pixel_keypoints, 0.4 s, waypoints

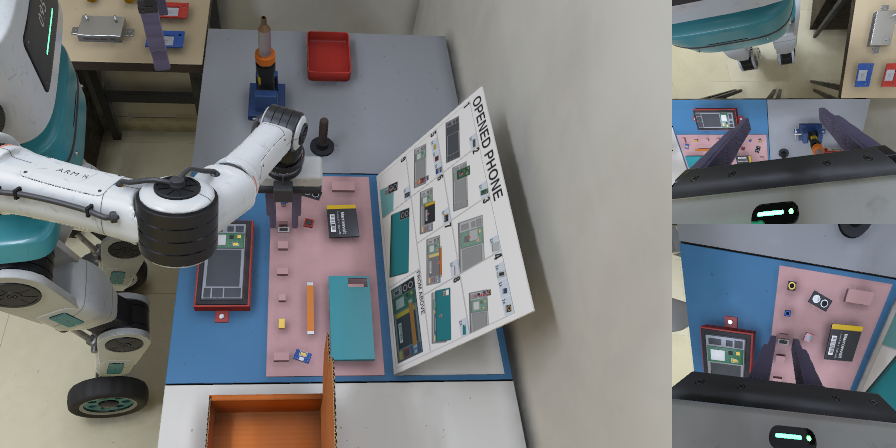R -98 -8 1122, -7 54 84, 100 1 7, 29. L -298 -322 1010, -7 54 84, -17 -83 52, 128. Base. Camera 981, 7 -54 -84

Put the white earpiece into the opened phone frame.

R447444514434499512460500513 L311132500 B500500500
